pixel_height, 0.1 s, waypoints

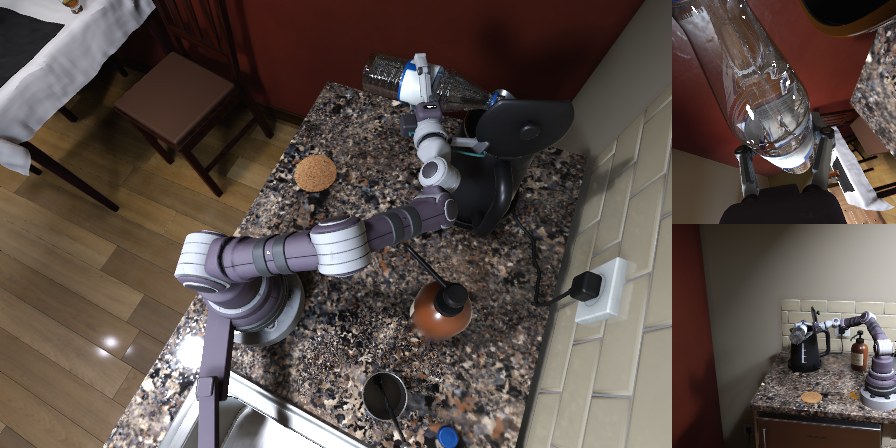R 91 432 432, -5 11 99, -4 99 -11, 59. Camera 681, -8 91 40, 100 9 0

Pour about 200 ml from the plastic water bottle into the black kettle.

R416080249500500499498
